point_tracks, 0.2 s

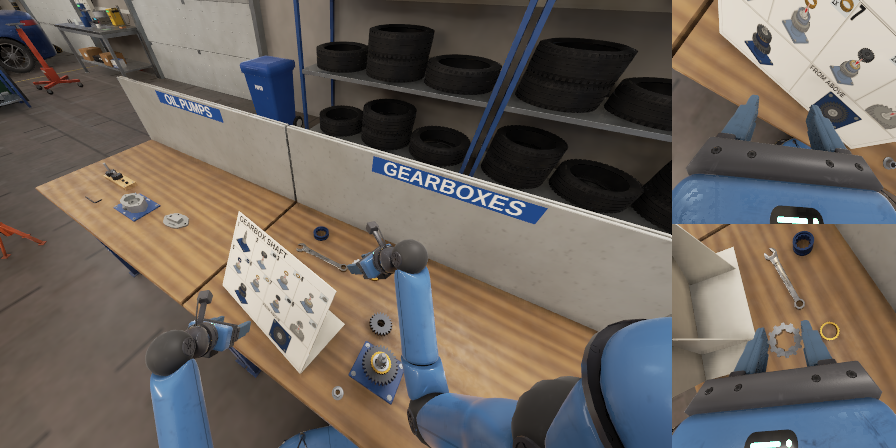R 69 117 731, -40 21 89, 77 -46 45, 47. L -280 274 673, 10 17 98, 98 13 -13, 68. Base. Camera 799, 0 -70 -71
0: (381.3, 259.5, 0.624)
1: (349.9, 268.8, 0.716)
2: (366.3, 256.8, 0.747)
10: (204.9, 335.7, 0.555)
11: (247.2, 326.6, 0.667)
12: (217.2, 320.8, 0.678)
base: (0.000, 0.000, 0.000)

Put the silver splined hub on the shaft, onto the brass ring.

0: (381.4, 259.5, 0.624)
1: (351.2, 267.9, 0.718)
2: (365.2, 257.6, 0.744)
10: (204.8, 335.8, 0.555)
11: (247.2, 326.7, 0.667)
12: (217.2, 320.8, 0.678)
base: (-0.002, 0.000, 0.000)
